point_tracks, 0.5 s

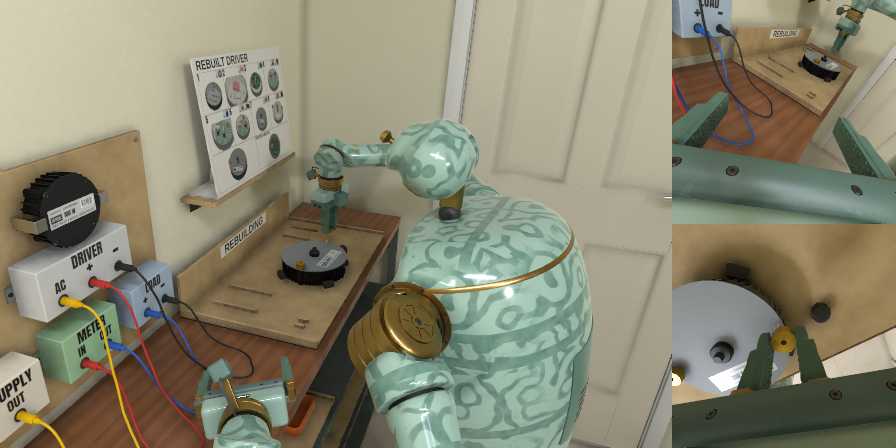R -19 9 1393, -3 91 42, 60 -31 73, 24. L -140 233 778, -16 -22 96, 98 -14 13, 110. Base. Camera 677, 3 -92 -40
0: (329.4, 186.2, 1.343)
1: (323.4, 228.8, 1.377)
2: (332.9, 223.9, 1.409)
10: (244.5, 417.4, 0.662)
11: (286.7, 364.1, 0.786)
12: (203.5, 378.9, 0.769)
base: (0.000, 0.000, 0.000)

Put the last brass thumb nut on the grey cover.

0: (328.5, 186.4, 1.342)
1: (324.2, 228.4, 1.380)
2: (330.9, 224.8, 1.403)
10: (244.6, 417.2, 0.662)
11: (286.8, 363.9, 0.786)
12: (203.6, 378.7, 0.769)
